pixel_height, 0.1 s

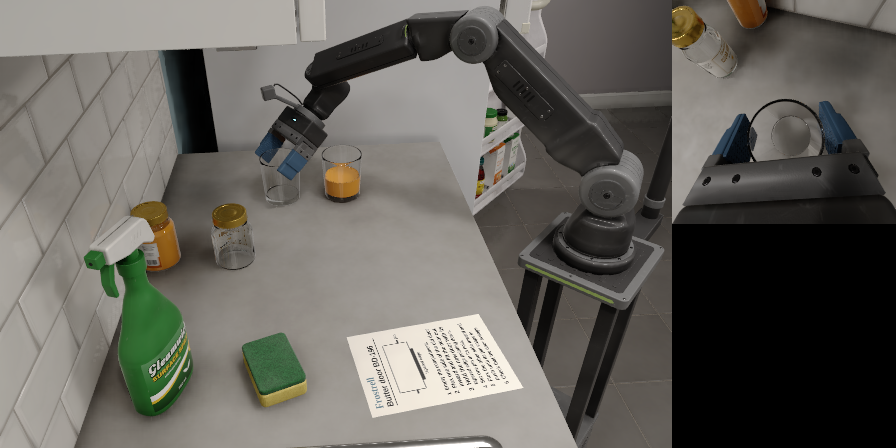R -131 551 1025, -62 65 -43, -57 0 82, 79. Camera 636, -1 56 83, 100 2 0

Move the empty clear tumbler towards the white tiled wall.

R275162083500499500515
